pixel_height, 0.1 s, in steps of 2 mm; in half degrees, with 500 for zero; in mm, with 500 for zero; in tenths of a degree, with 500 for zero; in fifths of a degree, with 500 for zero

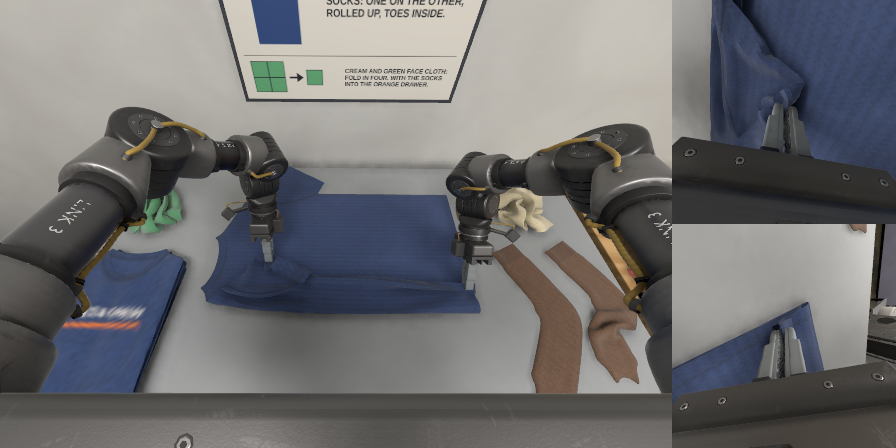R 331 667 293, 1 77 -64, -2 -64 -77, 5. L -179 664 371, 0 88 -47, 1 47 88, 4. Base. Head 0 54. Camera 1512, 0 81 58, 100 0 0

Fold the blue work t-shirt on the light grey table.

R466282423508500500502 L268252423503500500502 B500500500 E500500
